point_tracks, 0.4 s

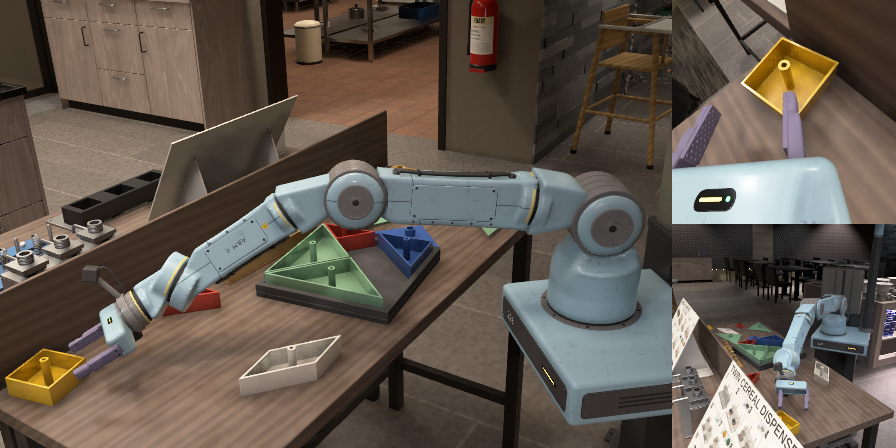R -421 200 1233, -83 54 -15, -39 -36 85, 72. Base. Camera 1530, -4 -91 -41
0: (140.9, 305.0, 1.251)
1: (79.8, 360.2, 1.194)
2: (74.4, 332.0, 1.272)
base: (0.000, 0.000, 0.000)

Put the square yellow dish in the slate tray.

0: (134.9, 311.4, 1.247)
1: (71.0, 364.6, 1.190)
2: (67.5, 335.6, 1.269)
